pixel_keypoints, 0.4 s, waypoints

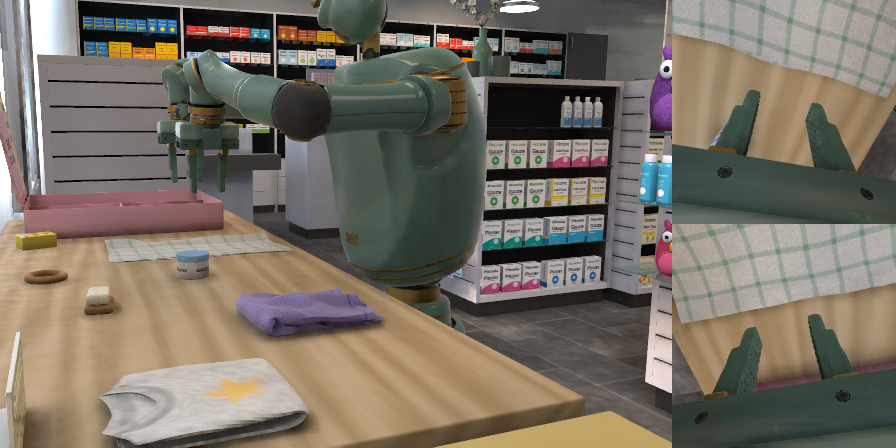R -322 -102 1451, 3 100 5, -92 5 -39, 43. L -247 -73 1289, -5 97 24, 91 -6 41, 43. Base. Camera 267, 1 -99 -15

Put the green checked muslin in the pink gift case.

R350372500367454501338455501 L371377515386467513354470514 B500500500
